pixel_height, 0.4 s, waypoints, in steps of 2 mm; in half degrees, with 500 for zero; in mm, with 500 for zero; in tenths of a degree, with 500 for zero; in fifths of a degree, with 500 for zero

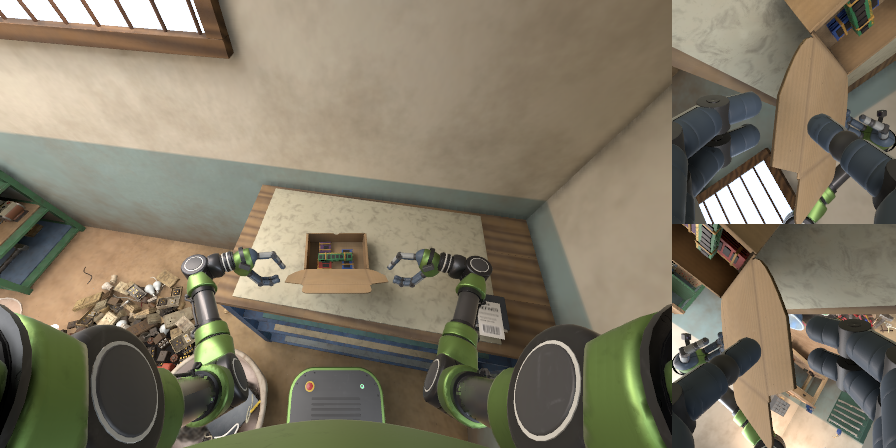R 195 803 342, -80 60 -5, 47 58 -67, 29, tips 0 -24 145, 12 22 146, -12 22 147. L -193 803 345, 80 60 -5, 48 -58 66, 29, tips 0 24 145, 12 -22 146, -12 -23 147. Base. Head 0 56. Camera 1820, 0 83 56, 100 0 0

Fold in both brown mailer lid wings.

R375274507512476461501t500500500i500500500m500500500 L296273507511523538501t500500500i500500500m500500500 B500500500 E501500
